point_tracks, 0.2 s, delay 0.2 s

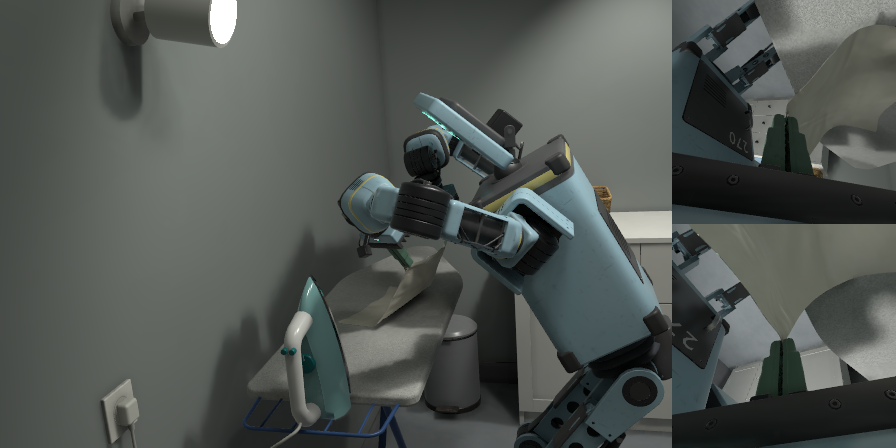R 304 18 1983, 39 88 26, -79 18 58, 1. L 167 89 1744, 57 67 49, -65 -1 76, 2. Camera 1552, -9 -97 -22
0: (431.1, 190.1, 1.952)
1: (450.4, 229.0, 1.977)
2: (443.5, 230.3, 1.989)
10: (378.0, 226.9, 1.685)
11: (401.8, 260.1, 1.752)
12: (408.3, 260.5, 1.735)

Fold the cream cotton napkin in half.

0: (424.3, 201.7, 1.971)
1: (443.3, 240.2, 1.996)
2: (435.9, 241.4, 2.010)
10: (369.3, 240.3, 1.708)
11: (392.0, 272.3, 1.778)
12: (399.4, 273.2, 1.759)
